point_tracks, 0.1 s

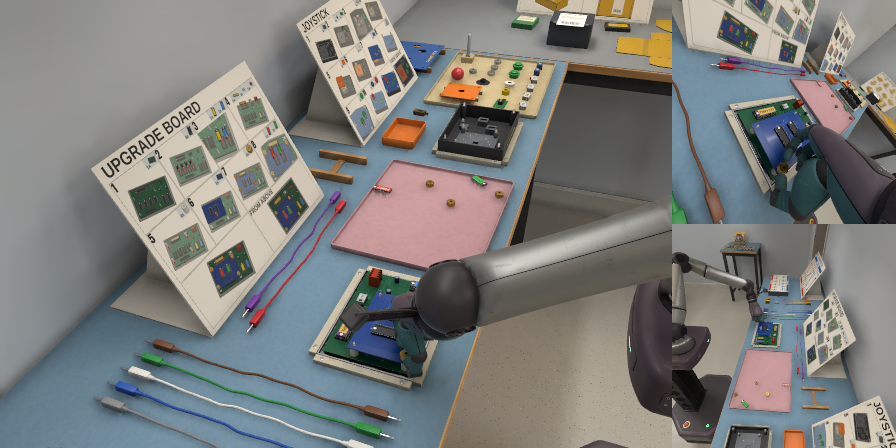R 99 184 889, 3 82 57, -14 -56 81, 11, tips 18 28 107, 19 63 108, 7 45 62, -11 43 56, -22 42 51. Base. Camera 693, -3 -82 -57
0: (409.4, 290.7, 0.820)
1: (409.1, 365.0, 0.877)
2: (404.0, 348.6, 0.902)
3: (0.018, 0.028, 0.107)
4: (0.019, 0.063, 0.108)
5: (0.007, 0.045, 0.062)
6: (-0.011, 0.043, 0.056)
7: (-0.022, 0.042, 0.051)
base: (0.000, 0.000, 0.000)

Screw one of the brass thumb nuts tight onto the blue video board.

0: (409.0, 290.0, 0.821)
1: (414.4, 362.1, 0.880)
2: (397.8, 349.7, 0.900)
4: (0.019, 0.065, 0.108)
5: (0.007, 0.044, 0.068)
6: (-0.011, 0.042, 0.060)
7: (-0.021, 0.039, 0.054)
